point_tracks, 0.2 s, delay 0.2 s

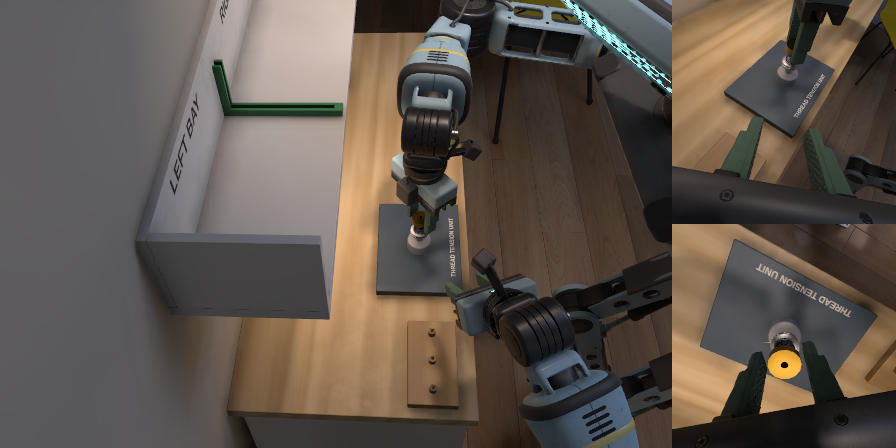R 148 -11 1173, 6 61 79, 58 62 -52, 37. L 202 94 1043, -23 -19 95, 94 -29 17, 42. Base. Camera 1020, -6 -62 -78
0: (423.3, 170.2, 1.078)
1: (409.7, 206.6, 1.188)
2: (430.9, 227.0, 1.158)
10: (502.5, 308.5, 0.929)
11: (484.2, 278.1, 1.048)
12: (447.9, 290.4, 1.038)
base: (0.000, 0.000, 0.000)

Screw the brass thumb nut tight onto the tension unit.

0: (423.0, 170.8, 1.080)
1: (415.1, 214.7, 1.179)
2: (424.9, 219.7, 1.171)
10: (502.4, 308.6, 0.929)
11: (484.1, 278.2, 1.048)
12: (447.8, 290.5, 1.038)
